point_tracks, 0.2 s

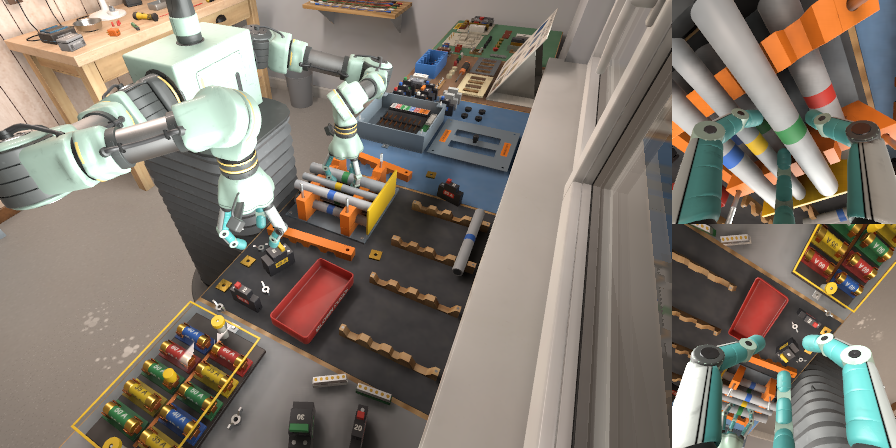R -144 20 672, 4 71 70, -88 -31 37, 50, tips 0 -33 147, 28 16 147, -29 17 147. L 30 -134 1062, 3 71 70, 47 -63 62, 56, tips 0 36 147, 31 -18 147, -31 -18 147. Base. Camera 1492, -4 -71 -70
0: (243.4, 182.8, 0.588)
1: (272.7, 240.1, 0.659)
2: (242.6, 227.9, 0.685)
3: (0.000, -0.033, 0.147)
4: (0.028, 0.016, 0.147)
5: (-0.029, 0.017, 0.147)
10: (344.8, 141.6, 0.978)
11: (351.0, 170.2, 1.086)
12: (339.2, 184.4, 1.039)
13: (0.000, 0.036, 0.147)
14: (0.031, -0.018, 0.147)
15: (-0.031, -0.018, 0.147)
base: (0.000, 0.000, 0.000)

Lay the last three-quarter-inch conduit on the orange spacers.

0: (243.4, 182.7, 0.588)
1: (272.8, 240.0, 0.659)
2: (242.5, 227.8, 0.685)
10: (344.8, 131.0, 0.954)
11: (350.6, 162.1, 1.059)
12: (340.0, 174.4, 1.019)
13: (0.000, 0.028, 0.145)
14: (0.023, -0.013, 0.144)
15: (-0.023, -0.013, 0.144)
